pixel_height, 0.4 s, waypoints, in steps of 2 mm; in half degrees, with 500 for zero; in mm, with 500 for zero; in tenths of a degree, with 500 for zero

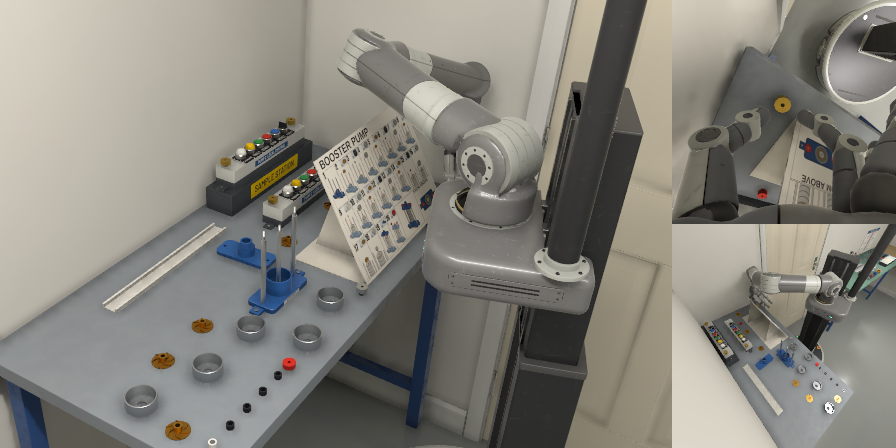R 360 987 1812, 0 100 -4, 0 -4 -100, 34, tips 0 -30 176, 30 125 157, 0 27 178, -30 125 157. Base. Camera 1903, 3 53 85, 100 -6 0

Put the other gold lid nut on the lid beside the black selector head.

R452194442500500500499t500500500i500500500m500500500r500500499 B500500500
